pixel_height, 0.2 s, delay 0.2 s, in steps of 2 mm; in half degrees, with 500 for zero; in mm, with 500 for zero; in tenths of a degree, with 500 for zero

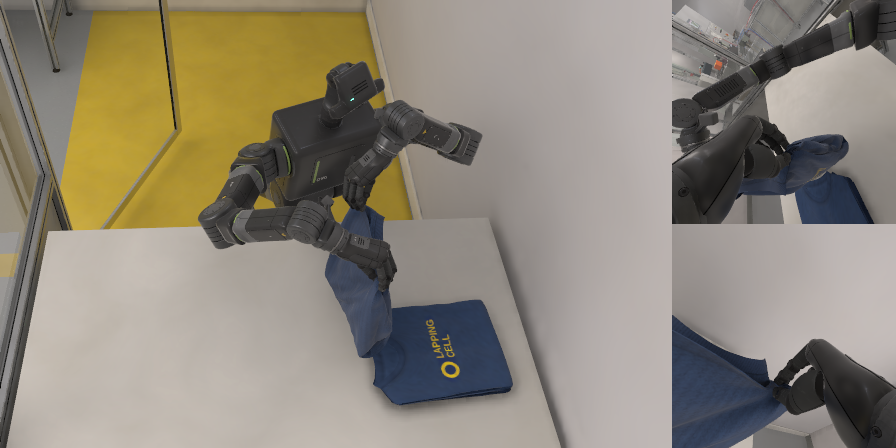R 201 1269 935, 40 89 -23, 90 -42 -8, 0, tips 15 33 124, 21 47 124, 8 48 126, -13 47 122, -27 49 110. L 163 1268 1161, 16 96 -25, 94 -7 34, 2, tips 15 -50 122, 21 -68 125, 4 -65 126, -13 -62 121, -28 -64 109. Base. Camera 2465, 6 76 65, 100 -8 0

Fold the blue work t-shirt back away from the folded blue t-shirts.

R350279598500507500500t504533485i498483491m497491494r500500500l500500500 L339201599499508500498t505474485i500514495m500511496r500500500l500500500 B510525534
